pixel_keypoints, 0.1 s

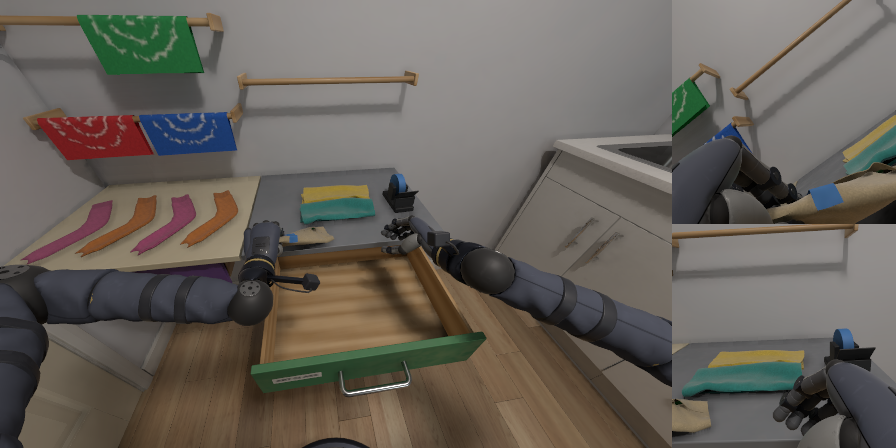R 125 41 548, -65 30 69, 17 -84 52, 29, tips 15 25 125, 21 69 125, 4 69 125, -13 70 122, -27 72 110. L -149 35 575, -8 5 100, 7 100 -5, 5, tips 17 -33 126, 25 -55 127, 4 -51 126, -12 -48 120, -27 -49 109. Base. Head 0 39. Camera 1257, 0 -78 -63

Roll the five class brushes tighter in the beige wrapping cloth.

R576496485536535500535508493t500500500m500499500r500500500l500501500 L431520501442524501441514500t500474491i495518493m501508496r500500501l500500500 B500500500
